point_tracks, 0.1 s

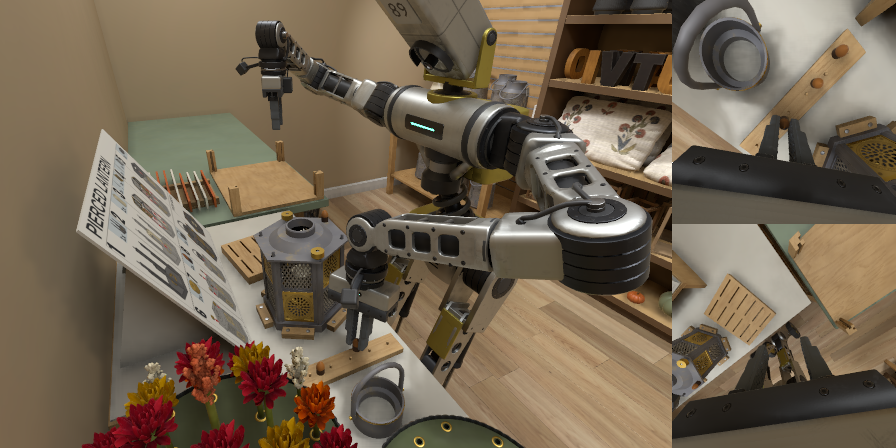R -157 -272 976, 0 88 48, -1 -48 88, 45. L 38 204 645, -8 93 36, -83 -26 49, 14. Base. Camera 546, 0 -88 -48
0: (272.8, 73.5, 0.919)
1: (274.8, 124.5, 0.948)
2: (278.0, 118.9, 1.005)
10: (363.7, 279.1, 0.602)
11: (348.2, 334.5, 0.653)
12: (364.6, 342.4, 0.637)
base: (0.000, 0.000, 0.000)

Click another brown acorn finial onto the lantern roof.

10: (364.8, 251.7, 0.576)
11: (352.2, 313.2, 0.624)
12: (362.4, 317.7, 0.614)
